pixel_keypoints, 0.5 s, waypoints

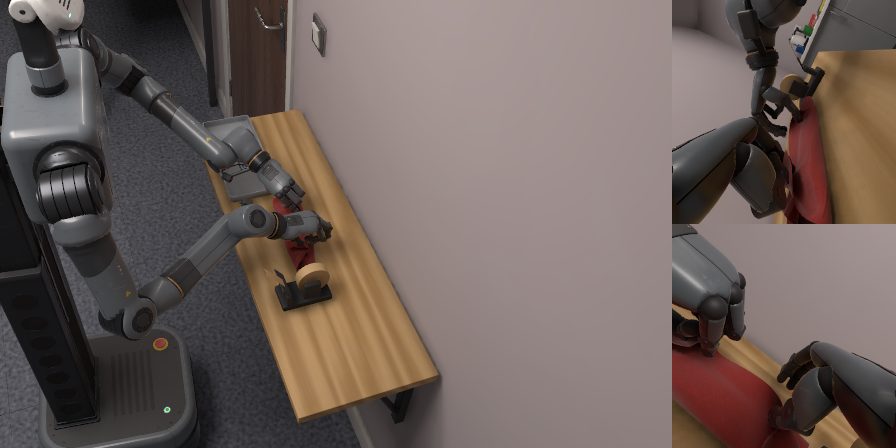R -59 37 1783, 27 53 80, 89 -46 0, 34, tips 17 21 124, 26 72 125, 6 72 125, -13 40 67. L -106 -45 1857, 56 61 57, -45 -35 82, 0, tips 23 -44 81, 23 -47 124, 6 -44 75, -13 -41 67. Base. Camera 2254, 7 -67 -74

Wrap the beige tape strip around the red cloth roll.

R470470479473519480495501480t500500500i500501500m500500500r500500500 L431429500t501500500i500500500m500500501r500500500 B500500501
